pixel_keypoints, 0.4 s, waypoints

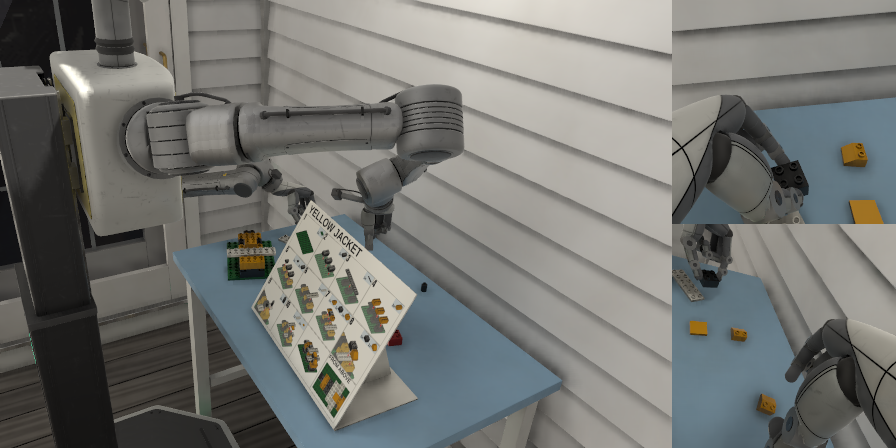R 83 45 1382, -5 89 46, 23 -43 87, 26, tips 15 22 122, 17 80 124, 7 47 80, -11 43 72. L -77 1 1644, 30 95 9, -72 29 -63, 13, tips 15 -30 134, 16 -71 135, 7 -47 74, -11 -44 65. Base. Camera 1572, 6 -89 -46

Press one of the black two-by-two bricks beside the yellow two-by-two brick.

R538459500532532502535521498t500500500m500500500r500500500 L435429478439493475445491468t504464485i507536483m500500495r500499496 B500500500
